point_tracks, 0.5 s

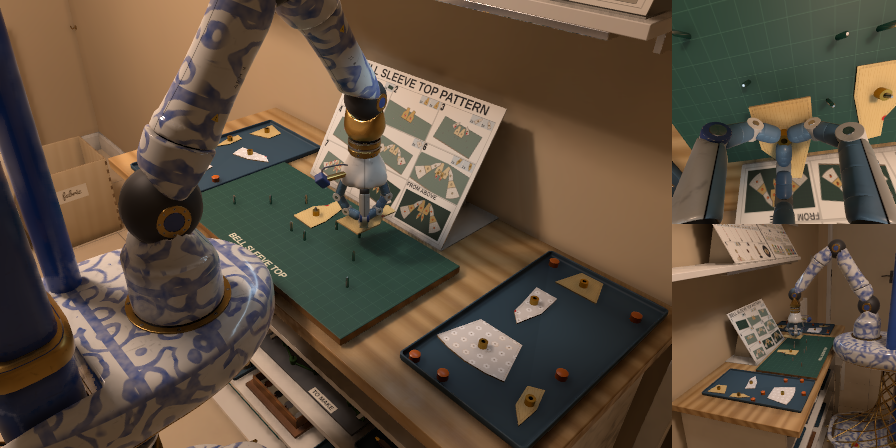R 52 -7 1149, 1 84 55, 0 -55 84, 9, tips 0 -13 131, 11 6 132, -11 6 132. Base. Camera 693, 0 -83 -55
0: (363.0, 165.0, 1.083)
1: (362.1, 223.7, 1.137)
2: (361.5, 215.5, 1.161)
3: (0.000, -0.013, 0.131)
4: (0.011, 0.006, 0.132)
5: (-0.011, 0.006, 0.132)
base: (0.000, 0.000, 0.000)

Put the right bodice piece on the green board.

0: (335.6, 161.1, 1.128)
1: (336.0, 216.3, 1.186)
2: (336.0, 211.0, 1.203)
3: (0.000, -0.008, 0.128)
4: (0.003, 0.002, 0.126)
5: (-0.003, 0.002, 0.126)
